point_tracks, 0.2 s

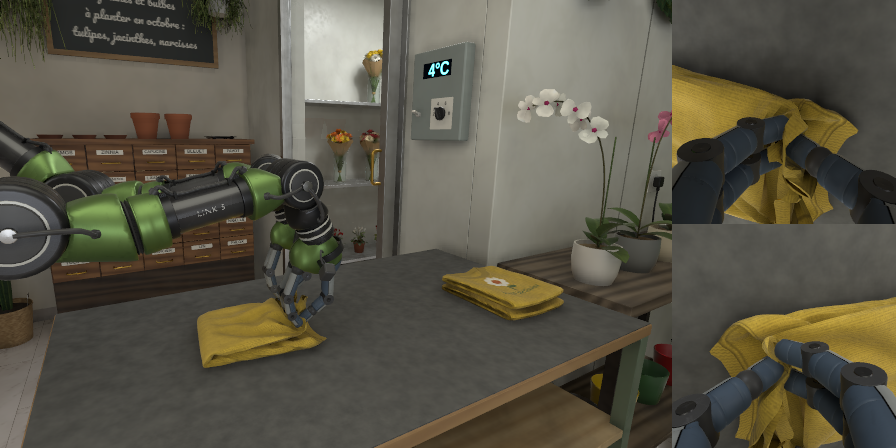R -64 158 697, -27 94 21, -89 -16 -42, 0, tips 0 -9 145, 12 3 147, -12 4 147. L -108 134 806, -20 98 3, 90 17 39, 0, tips 0 8 143, 12 -4 146, -12 -5 146. Base. Camera 1166, 1 -98 -22
0: (316.3, 250.3, 0.672)
1: (303.4, 314.6, 0.701)
2: (292.7, 313.8, 0.693)
3: (0.000, -0.009, 0.145)
4: (0.012, 0.003, 0.147)
5: (-0.012, 0.004, 0.147)
10: (292.8, 231.5, 0.802)
11: (285.9, 290.6, 0.810)
12: (276.3, 289.6, 0.802)
13: (0.000, 0.008, 0.143)
14: (0.012, -0.004, 0.146)
15: (-0.012, -0.005, 0.146)
base: (0.000, 0.000, 0.000)

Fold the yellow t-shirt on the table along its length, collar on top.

0: (316.2, 255.0, 0.673)
1: (305.5, 318.9, 0.705)
2: (294.7, 318.5, 0.696)
3: (0.000, 0.014, 0.132)
4: (0.012, -0.016, 0.136)
5: (-0.012, -0.013, 0.137)
10: (292.7, 235.2, 0.804)
11: (287.7, 294.3, 0.812)
12: (278.2, 293.6, 0.805)
13: (0.000, -0.012, 0.132)
14: (0.012, 0.014, 0.136)
15: (-0.012, 0.013, 0.137)
